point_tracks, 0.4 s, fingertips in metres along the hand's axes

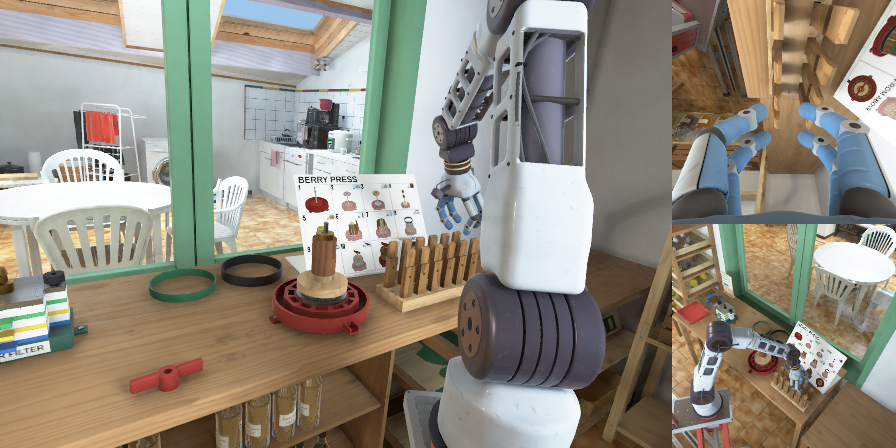R 322 -1 976, 23 85 47, -61 -26 75, 34, tips 19 -25 147, 18 25 147, -18 25 146, -18 -25 146. Camera 437, 7 -96 -28
0: (457.7, 180.2, 0.920)
1: (470.3, 225.4, 0.956)
2: (452.3, 220.0, 0.997)
3 thumb: (0.019, -0.025, 0.147)
4 index: (0.018, 0.025, 0.147)
5 middle: (-0.018, 0.025, 0.146)
6 ring: (-0.018, -0.025, 0.146)

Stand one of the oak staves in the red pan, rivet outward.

0: (473.0, 187.7, 0.949)
1: (487.1, 230.4, 0.985)
2: (469.9, 224.7, 1.028)
4 index: (0.018, 0.024, 0.146)
6 ring: (-0.018, -0.024, 0.146)
